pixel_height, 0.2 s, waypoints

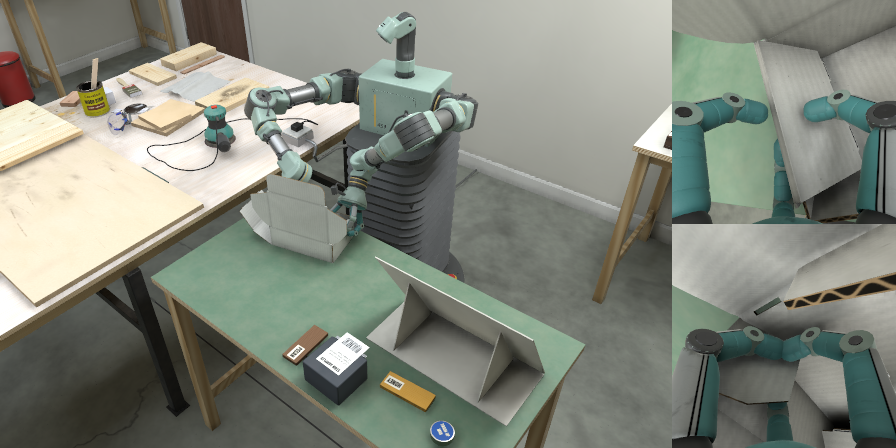R -216 1226 1485, -21 95 -23, 98 21 -5, 1, tips 0 -8 127, 4 2 127, -12 -3 136. L -31 1176 1445, -32 66 -68, -92 -6 38, 36, tips 0 27 133, 21 -12 132, -22 -14 132. Base. Camera 1236, -3 62 79, 100 4 0

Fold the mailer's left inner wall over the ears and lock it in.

R285241000503502499511t500511493i485493486m535490465 L342235052500498500498t500497499i499500500m500501500 B500500500
